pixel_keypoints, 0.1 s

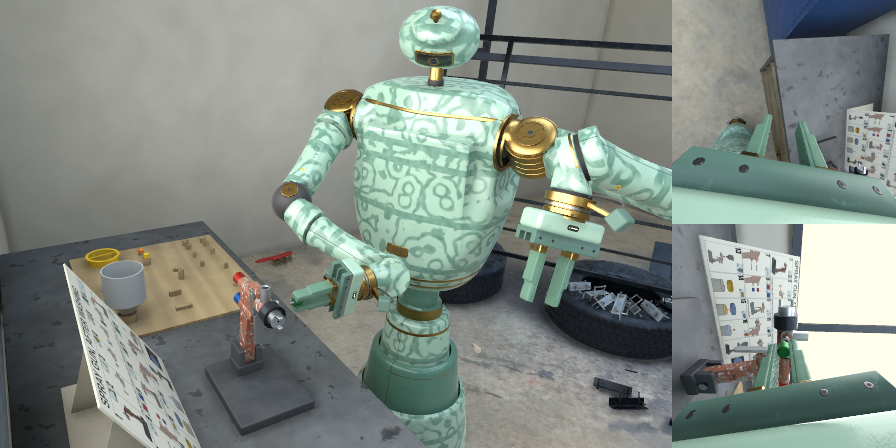R -67 140 968, -84 17 -51, 17 -81 -56, 16. L 302 105 778, -25 96 11, -94 -21 -27, 34. Base. Camera 708, 4 -93 -37

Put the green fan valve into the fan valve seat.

R511590496455618493457606502 L726488500 B500500500
